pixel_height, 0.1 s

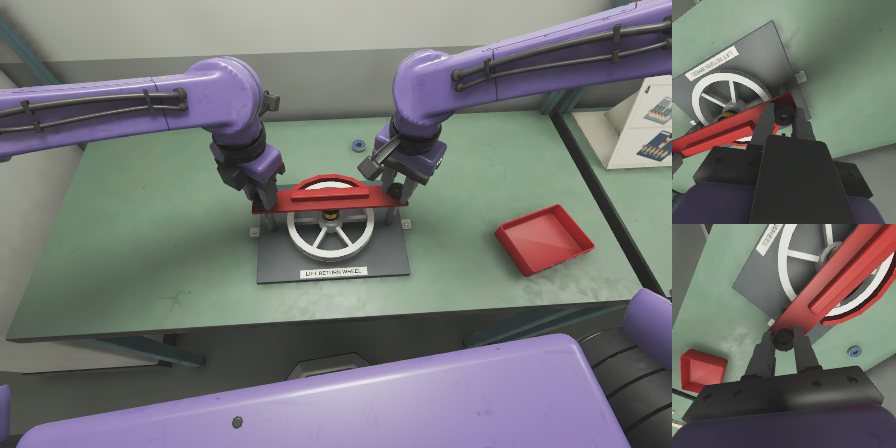R 109 459 325, 0 100 0, -81 0 58, 28. L -130 459 311, 0 100 0, -85 0 52, 28. Base. Head -9 61. Camera 596, 0 87 48, 100 0 0

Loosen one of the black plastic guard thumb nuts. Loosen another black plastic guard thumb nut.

R396188137500422501472 L261195137500422500472 B500500500
